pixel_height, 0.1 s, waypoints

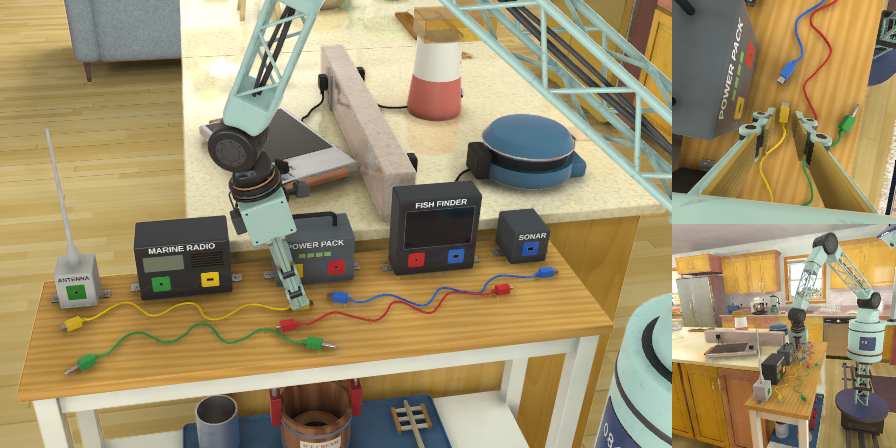R -68 871 1166, 25 97 6, 24 0 -97, 30. Base. Camera 916, 1 53 85, 100 -1 0

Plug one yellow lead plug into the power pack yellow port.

R294296030500500501470
